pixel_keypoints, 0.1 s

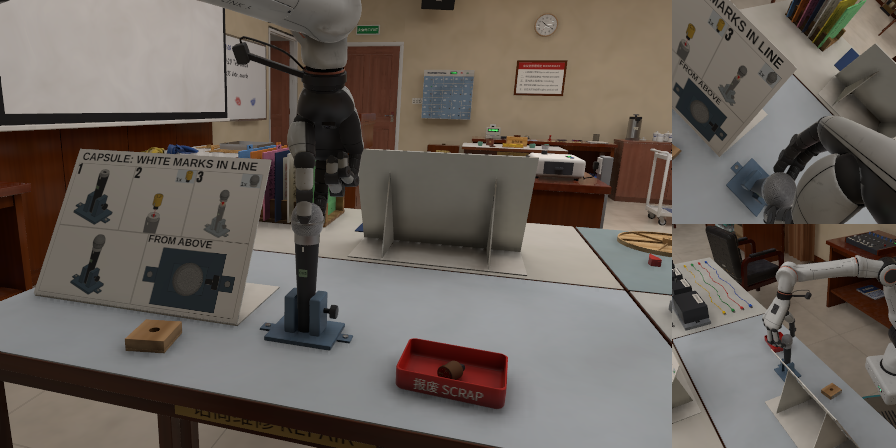R -45 -15 770, -6 99 -13, 6 13 99, 44, tips 21 33 176, 34 98 178, 9 98 178, -14 57 87, -30 57 78. Camera 364, 3 -97 -23

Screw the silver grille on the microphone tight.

R486374493465481512479490487t503536489i497480495m500481494r500501497l500501498
